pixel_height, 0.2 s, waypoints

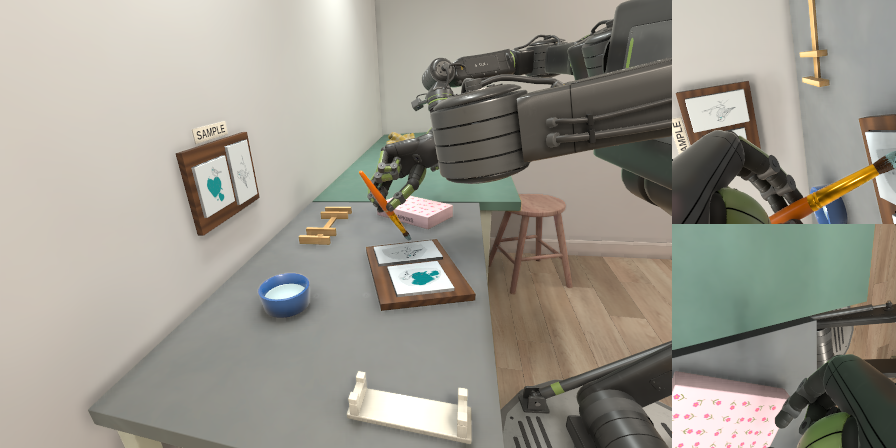R 207 222 890, -59 59 -56, 72 70 -3, 8, tips 15 30 125, 16 63 125, 7 44 75, -10 40 66, -22 39 59. L 65 219 614, -52 57 -63, 77 -1 -64, 8, tips 14 -34 124, 23 -57 126, 6 -58 125, -10 -43 56, -22 -42 51. Base. Camera 341, -4 38 93, 99 11 0

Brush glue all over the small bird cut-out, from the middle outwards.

R429161120t500500500i500500500m500500500r500500500l500500500 L382211118500500500492t503483494i499510496m499507497r500500500l500500500 B500500500
